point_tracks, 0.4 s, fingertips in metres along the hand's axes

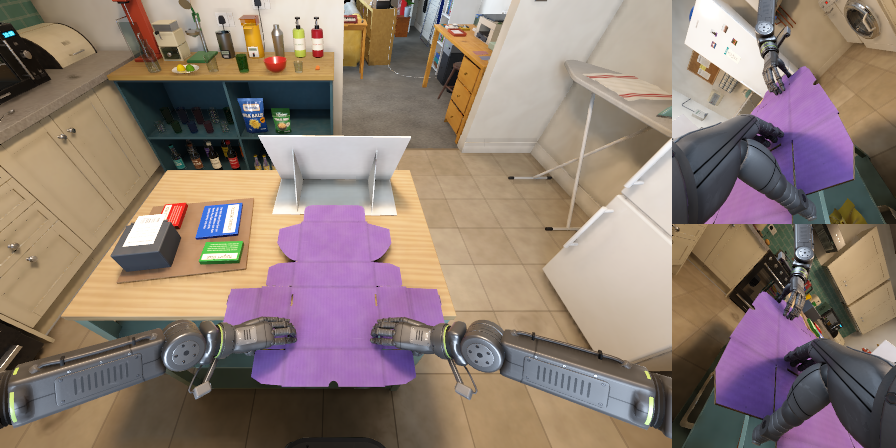R 134 281 613, -21 50 84, -94 -34 -3, 81, tips 13 -11 103, 18 89 104, 3 90 105, -11 90 102, -24 88 86. L -146 280 613, 20 50 84, -94 34 2, 81, tips 14 11 103, 18 -89 104, 3 -90 105, -11 -90 102, -24 -88 86. Base. Head 0 47. Camera 1493, 0 -68 -73
0: (417.4, 337.4, 0.511)
1: (413.2, 351.4, 0.614)
2: (372.7, 337.2, 0.611)
3 thumb: (0.013, -0.011, 0.103)
4 index: (0.018, 0.089, 0.104)
5 middle: (0.003, 0.090, 0.105)
6 ring: (-0.011, 0.090, 0.102)
7 little: (-0.024, 0.088, 0.086)
10: (247.0, 336.7, 0.512)
11: (251.7, 351.0, 0.614)
12: (292.4, 336.6, 0.612)
13 thumb: (0.014, 0.011, 0.103)
14 index: (0.018, -0.089, 0.104)
15 middle: (0.003, -0.090, 0.105)
16 ring: (-0.011, -0.090, 0.102)
17 little: (-0.024, -0.088, 0.086)
base: (0.000, 0.000, 0.000)
head: (0.001, 0.819)

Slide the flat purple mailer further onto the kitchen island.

0: (414.6, 312.7, 0.531)
1: (412.3, 337.5, 0.623)
2: (372.2, 322.7, 0.625)
3 thumb: (0.012, -0.010, 0.103)
10: (250.4, 312.3, 0.532)
11: (253.1, 337.3, 0.623)
12: (293.4, 322.3, 0.625)
13 thumb: (0.012, 0.010, 0.103)
